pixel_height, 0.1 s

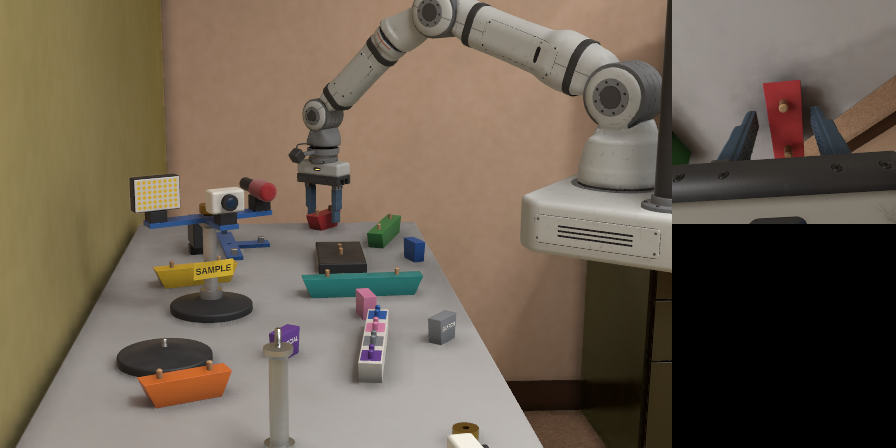R -27 505 2274, 1 100 -1, -82 1 58, 54. Base. Camera 533, 0 22 97, 100 0 0

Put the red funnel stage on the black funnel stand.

R323217023500500500460
